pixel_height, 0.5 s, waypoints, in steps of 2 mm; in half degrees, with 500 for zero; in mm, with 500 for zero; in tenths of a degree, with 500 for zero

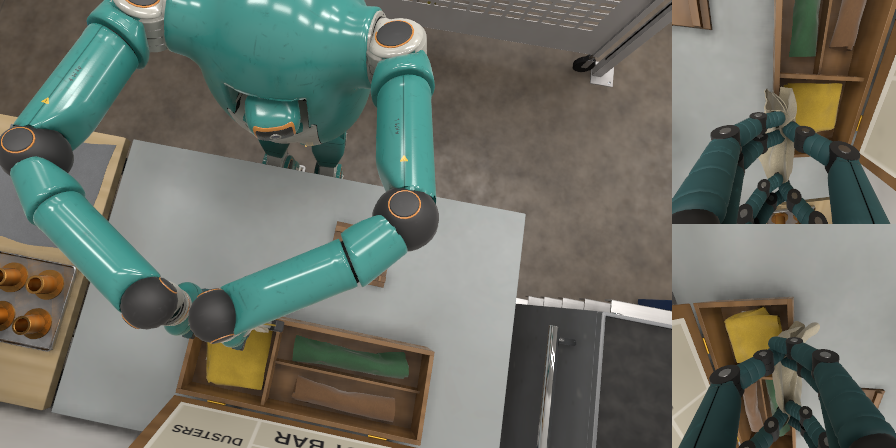R -265 771 -49, -2 99 -12, 20 12 97, 0, tips 0 -7 144, 12 -8 142, -12 3 146. L -171 769 -69, -2 99 -13, -20 -13 -97, 0, tips 0 7 142, 12 -7 144, -12 -6 144. Base. Camera 1804, 0 99 17, 100 0 0

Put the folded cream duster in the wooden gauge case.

R203362470477500504500t500521487i500490494m500481490 L245371471477501504501t500482489i500514494m500514494 B500500500
